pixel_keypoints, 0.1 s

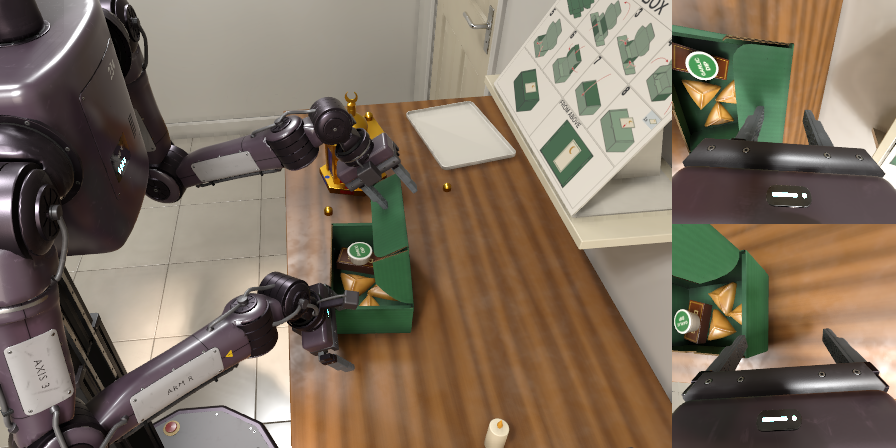R 14 206 1054, 46 44 77, 9 84 -54, 110. L 117 -58 1092, 61 58 54, 79 -45 -41, 56. Base. Camera 1796, -4 -74 -67

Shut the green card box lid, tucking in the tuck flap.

R475634503503619503510718501 L525398503572453512533476507 B500500500
